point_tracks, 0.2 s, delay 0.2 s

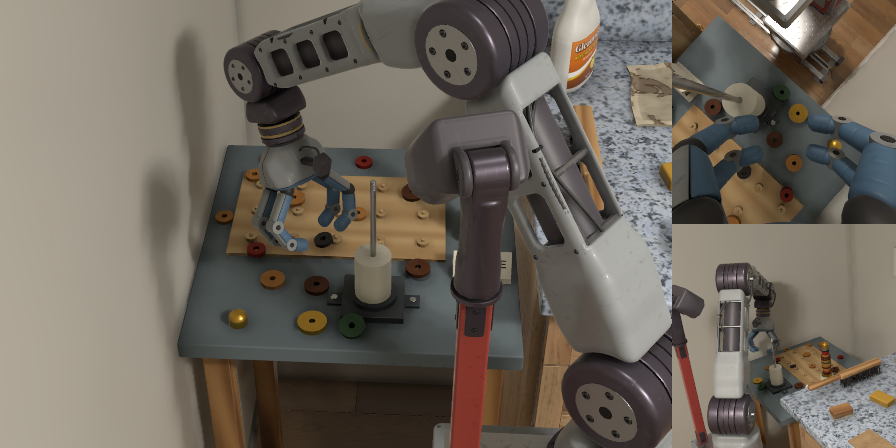R -28 20 1538, 27 89 36, -77 42 -47, 47, tips 18 -32 131, 18 31 130, -18 31 130, -18 -31 130. Camera 1118, -2 -77 -64
0: (289.9, 157.8, 1.494)
1: (333.4, 227.4, 1.554)
2: (294.9, 248.4, 1.522)
3: (0.018, -0.032, 0.131)
4: (0.018, 0.031, 0.130)
5: (-0.018, 0.031, 0.130)
6: (-0.018, -0.031, 0.130)

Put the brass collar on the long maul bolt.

0: (281.1, 198.1, 1.500)
1: (330.4, 261.3, 1.561)
2: (298.1, 287.5, 1.521)
3: (0.019, -0.033, 0.131)
4: (0.018, 0.032, 0.130)
5: (-0.018, 0.032, 0.130)
6: (-0.018, -0.032, 0.130)
